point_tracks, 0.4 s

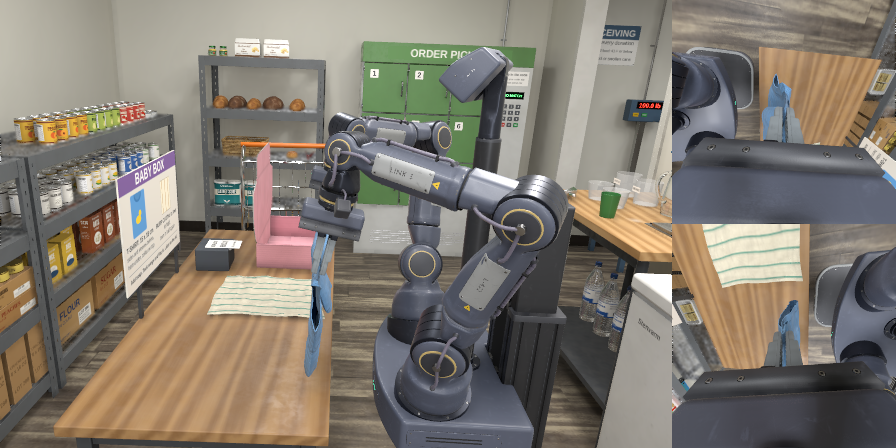R -28 -11 1229, -24 92 30, 97 23 6, 5. L -31 80 942, -24 92 30, -97 -23 -7, 4. Base. Camera 666, 4 -95 -30
0: (335.5, 171.4, 1.194)
1: (318.5, 217.3, 1.229)
2: (328.5, 219.7, 1.230)
10: (334.0, 205.7, 0.905)
11: (312.2, 264.3, 0.941)
12: (324.9, 267.2, 0.943)
base: (0.000, 0.000, 0.000)

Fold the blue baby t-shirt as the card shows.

0: (336.4, 171.5, 1.193)
1: (319.2, 217.3, 1.228)
2: (329.7, 219.8, 1.230)
10: (335.6, 205.4, 0.906)
11: (313.3, 263.9, 0.941)
12: (327.0, 267.0, 0.943)
base: (0.002, 0.000, 0.000)
